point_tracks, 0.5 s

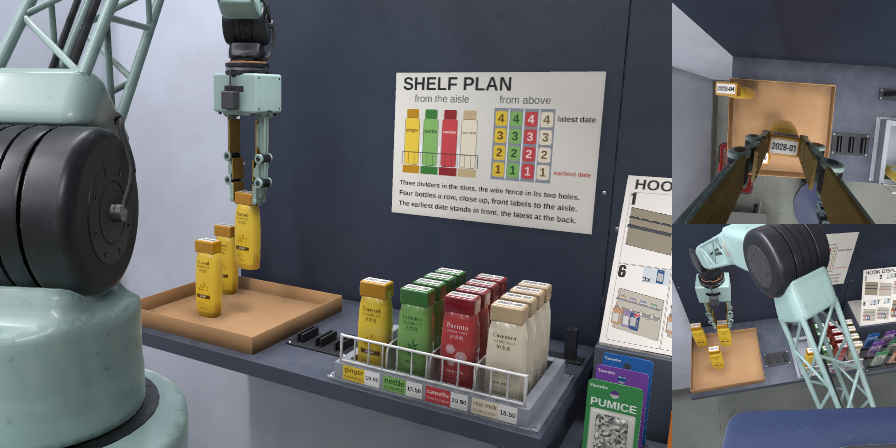R -185 -70 1396, -2 98 19, 82 13 -56, 49. Base. Camera 453, 2 -98 -18
0: (246.7, 132.5, 1.374)
1: (235.0, 188.4, 1.416)
2: (259.2, 191.6, 1.377)
base: (0.000, 0.000, 0.000)

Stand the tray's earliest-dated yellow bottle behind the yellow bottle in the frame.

0: (288.0, 135.4, 1.289)
1: (274.9, 195.1, 1.327)
2: (300.2, 198.2, 1.293)
